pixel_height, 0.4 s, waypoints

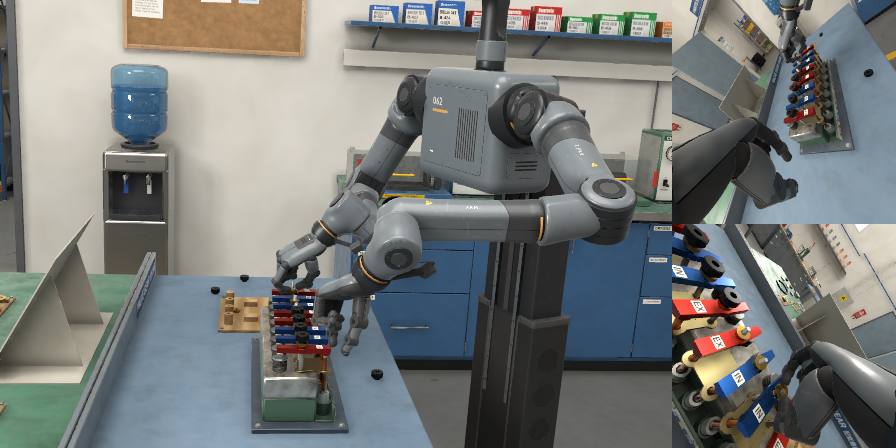R -70 558 1696, -13 96 24, -92 -3 -38, 6, tips 16 30 107, 25 60 108, 6 45 65, -13 42 58. L 30 503 1263, -13 98 -11, 66 0 -75, 13, tips 16 -26 123, 25 -67 125, 6 -43 74, -13 -40 67. Base. Camera 719, 1 23 97, 100 -5 0

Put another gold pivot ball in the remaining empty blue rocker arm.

R291294152500500500494t502503500i500496499m500500500r500500501 L337341217500500500501t500500500i500500500m500500500r500500500 B500500500
